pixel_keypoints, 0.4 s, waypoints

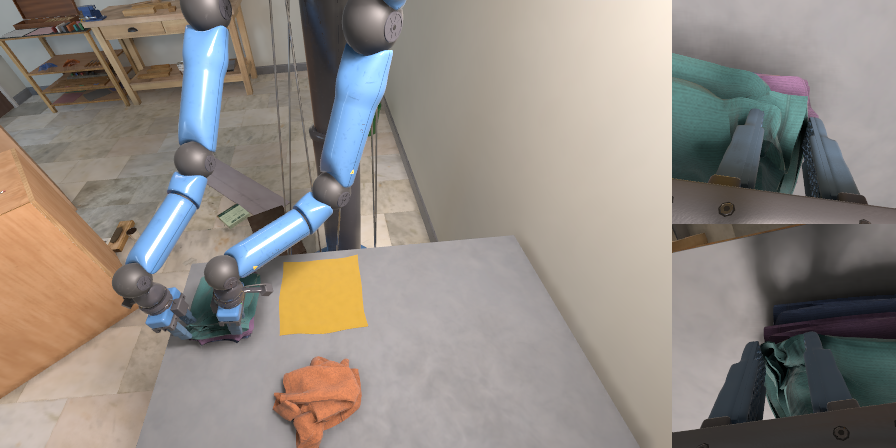R -399 279 839, 21 69 69, -6 -70 72, 34. L -263 265 836, -7 71 70, 7 70 -71, 34. Base. Camera 1643, -6 -68 -73

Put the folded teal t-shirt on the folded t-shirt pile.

R324625494347675487352651484 L395615502400671490404643494 B500500500
